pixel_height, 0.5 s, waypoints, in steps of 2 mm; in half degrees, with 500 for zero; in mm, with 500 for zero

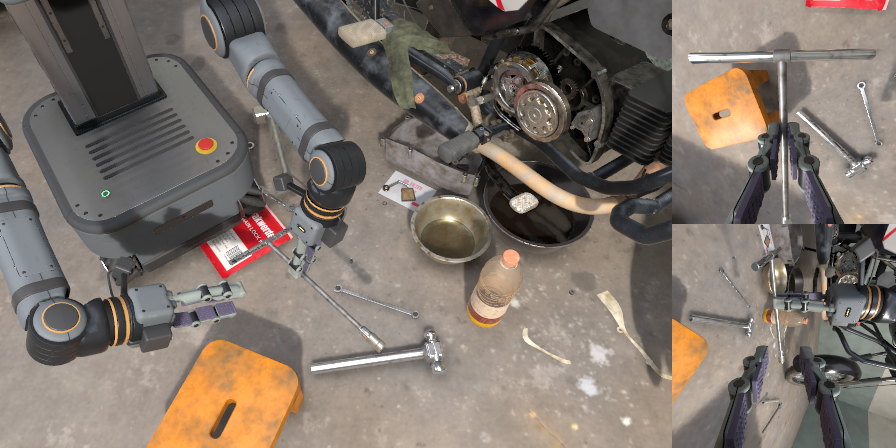R -174 715 356, 78 47 41, 42 -88 22, 36. L -74 794 461, -29 94 -17, 64 32 70, 8. Camera 1109, -1 82 57, 100 2 0

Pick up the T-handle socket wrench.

R267295174498502502500 L267259175478536510492
